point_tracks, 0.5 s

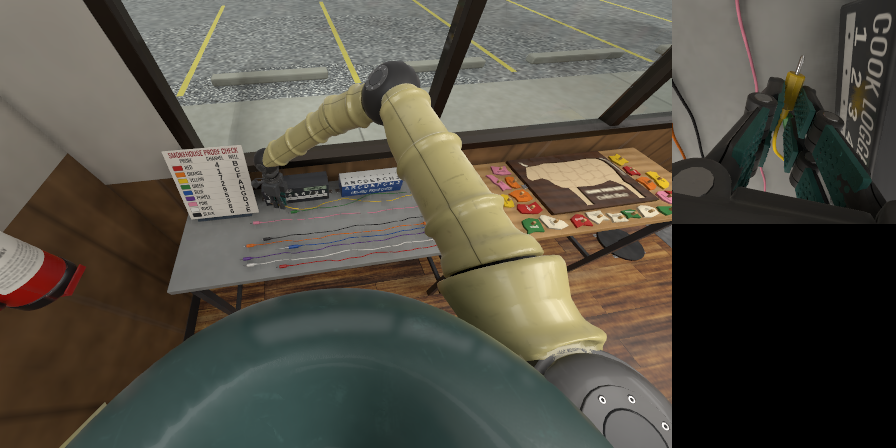R -243 -90 972, 0 57 82, 22 -80 55, 12. Base. Head -6 55. Camera 827, 0 -57 -82
0: (272.9, 182.6, 0.873)
1: (277.8, 205.1, 0.963)
2: (280.4, 199.7, 0.981)
base: (0.000, 0.000, 0.000)
head: (-0.100, 0.964)

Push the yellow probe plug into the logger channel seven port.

0: (290.5, 180.9, 0.846)
1: (293.3, 202.8, 0.941)
2: (296.9, 200.1, 0.949)
head: (-0.102, 0.963)
